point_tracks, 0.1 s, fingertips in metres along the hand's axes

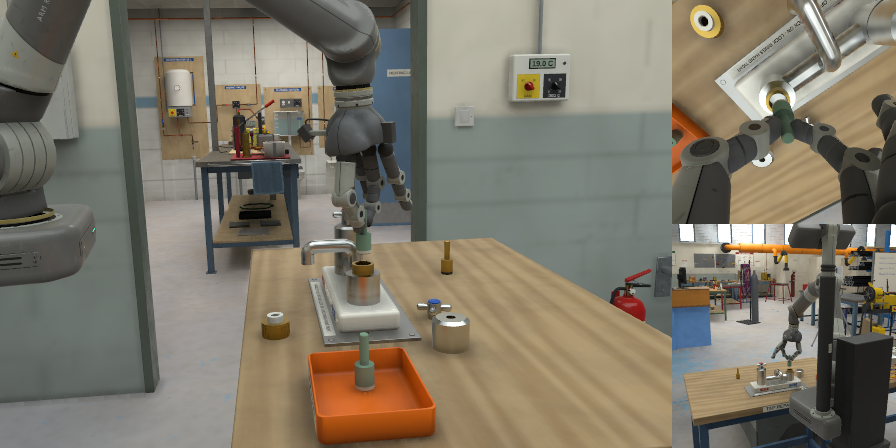R 43 -10 950, 8 96 28, 51 -28 81, 5, tips 0 -13 174, 30 95 176, 0 15 175, -30 105 172. Camera 349, -3 -98 -19
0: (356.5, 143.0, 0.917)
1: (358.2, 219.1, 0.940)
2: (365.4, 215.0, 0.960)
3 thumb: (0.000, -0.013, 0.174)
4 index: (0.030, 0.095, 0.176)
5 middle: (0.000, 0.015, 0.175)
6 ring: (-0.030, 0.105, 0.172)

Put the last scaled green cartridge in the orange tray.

0: (355.7, 141.1, 0.898)
1: (358.2, 218.4, 0.923)
2: (364.6, 215.0, 0.939)
3 thumb: (0.000, 0.015, 0.158)
4 index: (0.030, 0.095, 0.177)
5 middle: (0.000, -0.024, 0.152)
6 ring: (-0.030, 0.109, 0.170)
